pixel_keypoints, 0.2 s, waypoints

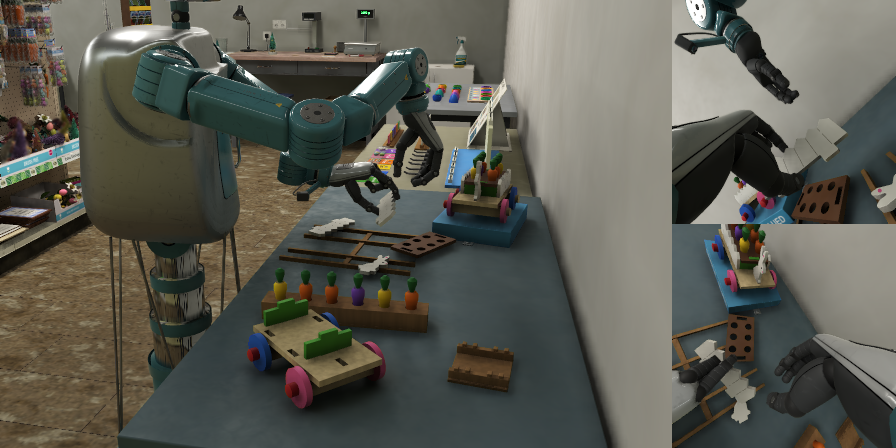R 147 -100 1373, -42 87 27, 91 38 19, 25, tips 15 27 124, 23 67 125, 6 67 125. L 111 -49 1476, 69 70 20, -71 60 35, 25, tips 15 -19 124, 15 -73 125, 6 -45 62. Base. Camera 1403, 0 -95 -32

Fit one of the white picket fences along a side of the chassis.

R594353502559427502577437502t500500500i500500499m500500500 L506412475549464471556449476t501488498i501512498m500500500 B500500500
